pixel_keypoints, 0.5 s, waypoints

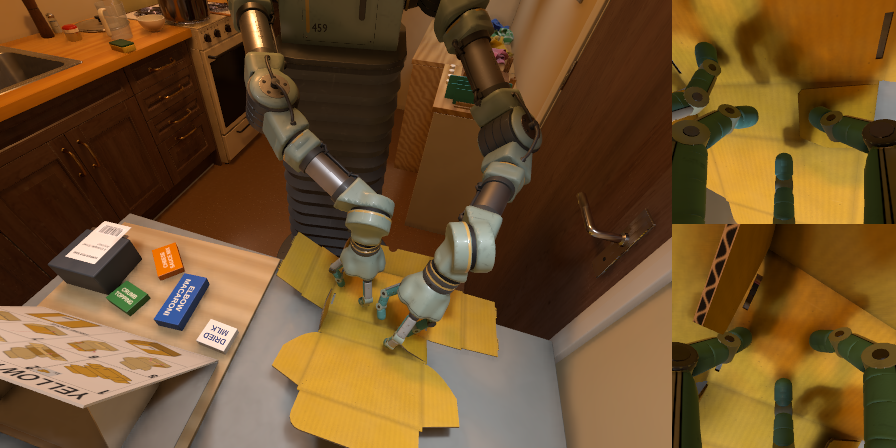R 53 147 740, -4 69 72, 96 24 -18, 56, tips 0 -40 146, 30 16 145, -30 16 145. L 115 209 632, -40 73 55, 91 26 32, 52, tips 0 33 146, 30 -17 147, -29 -17 147. Base. Camera 649, 3 -69 -72

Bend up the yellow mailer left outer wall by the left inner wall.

R525549513504588512537602511t500501500i503503502m496503502 L627547423612623424575615428t500504501i502499500m498499500 B500500500
